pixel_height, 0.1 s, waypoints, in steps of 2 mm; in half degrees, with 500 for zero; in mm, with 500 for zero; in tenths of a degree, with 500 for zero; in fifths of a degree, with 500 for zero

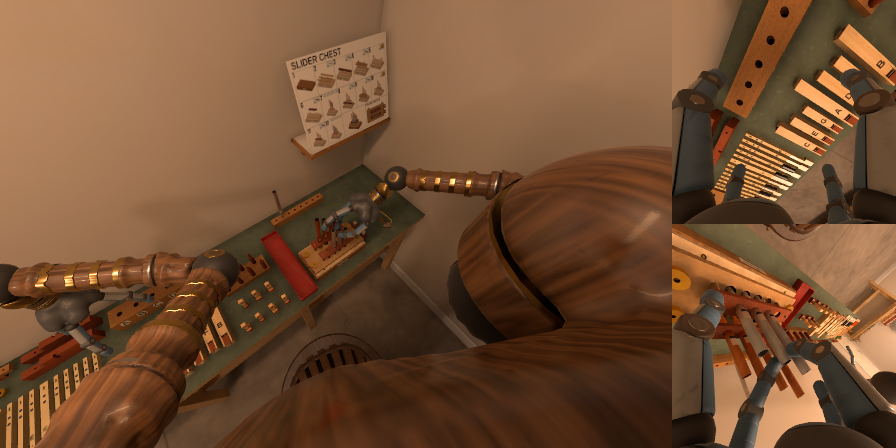R 17 737 462, -66 69 -29, -63 -72 -28, 180, tips 0 -115 178, 17 0 180, 0 85 179, -17 0 180. L -703 736 152, 0 100 0, 91 0 42, 195, tips 0 110 179, 110 0 179, 0 -110 179, -110 0 179. Base. Head -25 56. Camera 1716, 0 83 55, 100 0 0

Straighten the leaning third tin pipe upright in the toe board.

R339229489500501500501t500499501i492498495m500500500r508500495 L108313490500500500500 B500500500 E501500
